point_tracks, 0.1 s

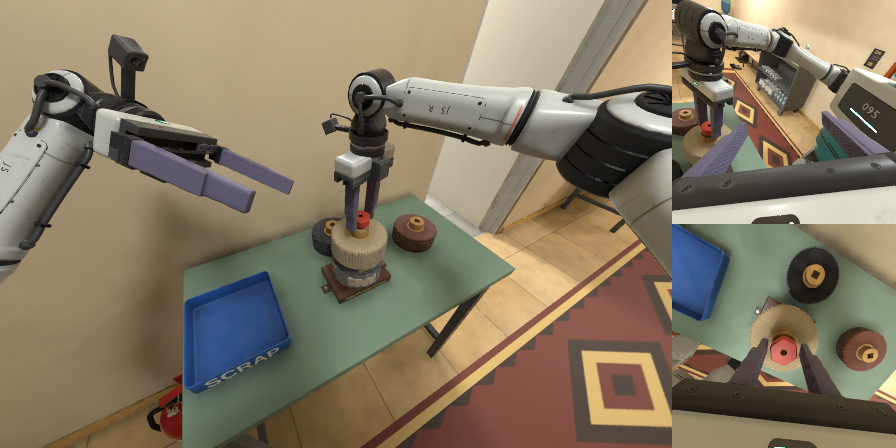R 57 -12 524, 0 76 65, 69 -47 55, 55. L -89 -44 291, 91 41 2, -10 26 -96, 128. Base. Head -7 41. Camera 559, 0 -75 -66
0: (363.9, 171.5, 0.446)
1: (349.0, 225.6, 0.504)
2: (369.2, 210.9, 0.545)
10: (181.1, 150.3, 0.289)
11: (236.7, 197.4, 0.220)
12: (284.5, 183.5, 0.362)
base: (0.000, 0.000, 0.000)
head: (-0.116, 0.715)

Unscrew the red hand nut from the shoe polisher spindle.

0: (363.8, 171.5, 0.446)
1: (344.4, 221.1, 0.516)
2: (374.0, 214.9, 0.533)
head: (-0.119, 0.715)
